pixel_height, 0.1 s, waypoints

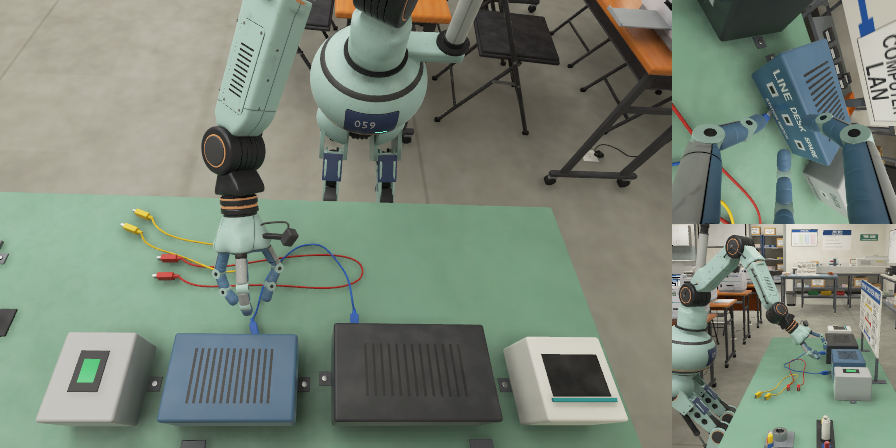R -115 611 222, 8 69 -72, -81 -37 -45, 47, tips 0 -32 146, 27 16 146, -27 16 146. Base. Camera 713, 5 85 53, 100 -6 0

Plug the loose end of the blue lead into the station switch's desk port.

R259302074500483500519t500489500i510506500m490506500 B500500500
